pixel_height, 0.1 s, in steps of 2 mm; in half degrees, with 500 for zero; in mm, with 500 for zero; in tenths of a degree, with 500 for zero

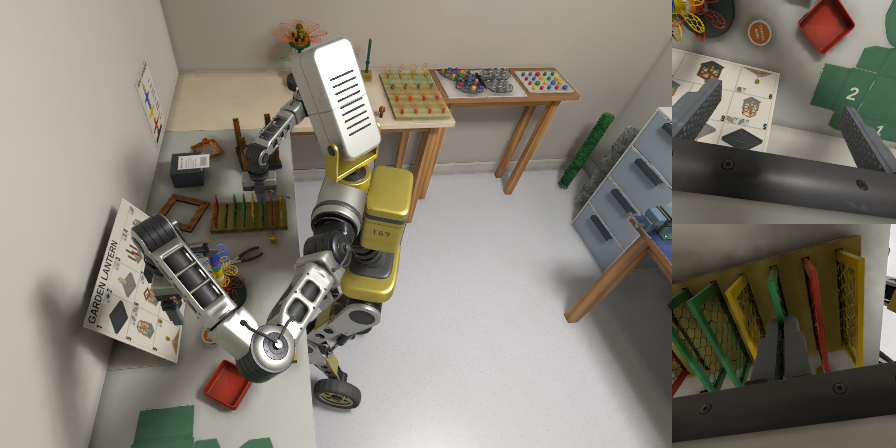R -207 1050 1002, 0 100 0, 99 0 12, 4. L -294 786 459, 0 100 0, 13 0 -99, 110. Base. Camera 1925, 4 76 65, 100 -5 0

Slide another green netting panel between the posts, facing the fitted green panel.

R261198442500500500496 B500500500
